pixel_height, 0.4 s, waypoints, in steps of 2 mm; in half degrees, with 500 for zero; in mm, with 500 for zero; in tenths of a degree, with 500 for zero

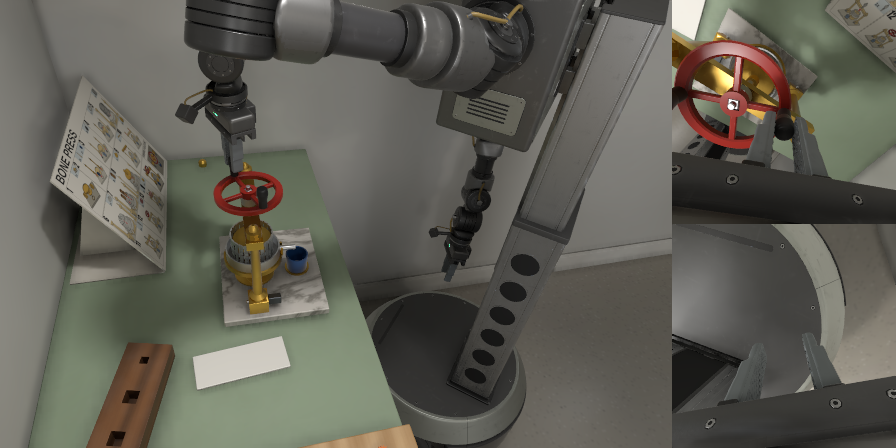R 431 1174 1105, -14 97 -19, 1 19 98, 40. L -162 542 777, 0 100 0, -57 0 82, 19. Base. Camera 1572, 4 66 75, 100 -6 0

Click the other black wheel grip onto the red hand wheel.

R445272199 L233165509500500500481 B500500500
